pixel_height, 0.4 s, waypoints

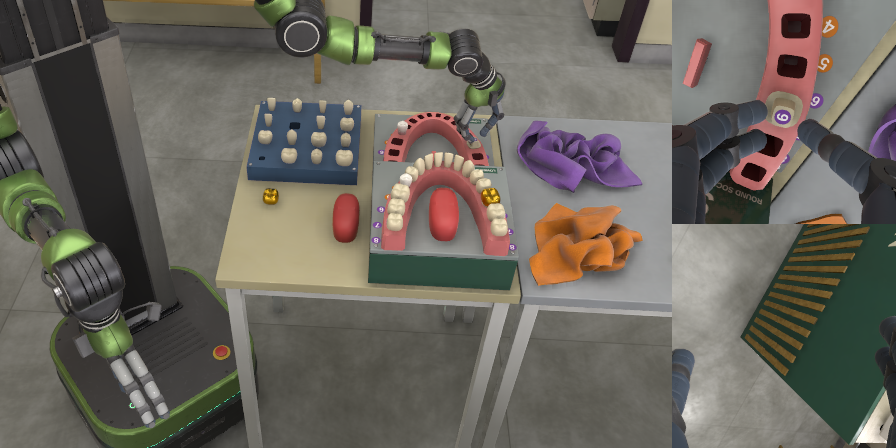R -289 990 610, 32 85 -41, 53 -53 -67, 126, tips 0 -75 146, 12 74 147, -12 74 147. L 334 1073 1365, -2 100 -2, 94 2 35, 21, tips 0 18 144, 12 -20 146, -12 -19 146. Base. Camera 1153, 1 71 70, 100 -1 0

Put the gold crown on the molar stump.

R138397162500500500500 L472113178500500500525t500513501i500489501m500488501 B500500500
